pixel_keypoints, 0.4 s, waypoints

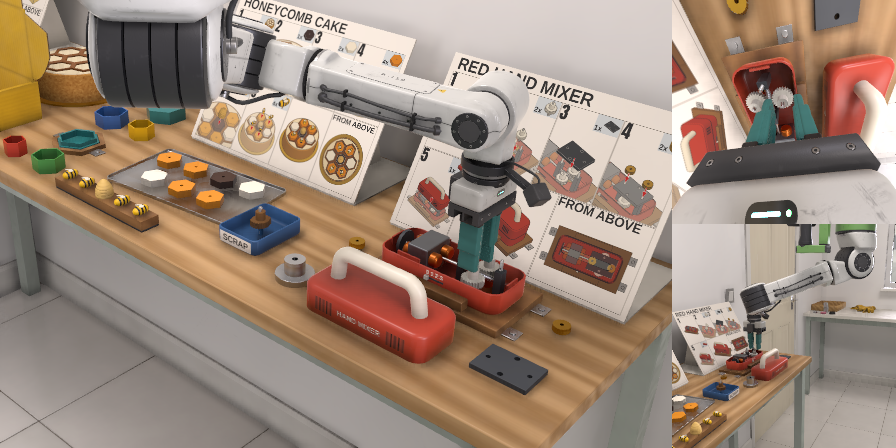R 195 45 1260, -3 88 48, -65 34 -68, 28. Base. Camera 722, 3 -88 -48

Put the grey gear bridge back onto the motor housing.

R672445431678550446643589422 B500500500
